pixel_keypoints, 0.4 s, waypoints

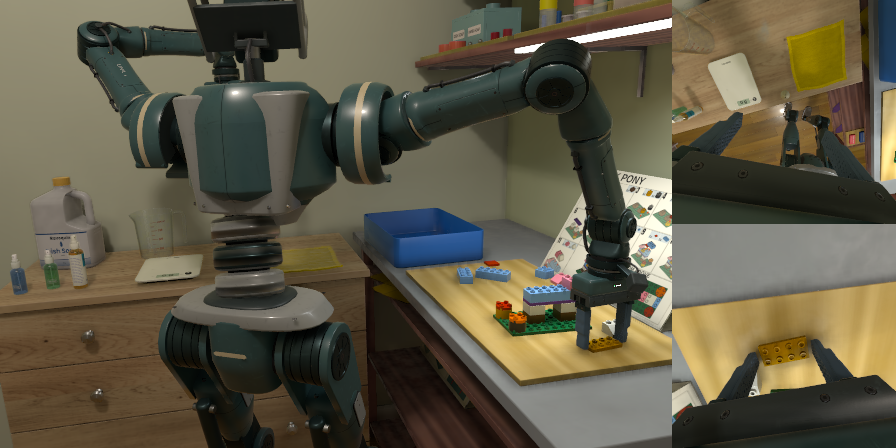R 478 204 966, 3 98 22, -96 9 -28, 73. L -279 -253 1424, 4 97 23, 95 3 -32, 110. Base. Camera 465, -4 -97 -23

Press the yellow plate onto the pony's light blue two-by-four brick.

R768576501783665500742676501 L390287500 B500500500
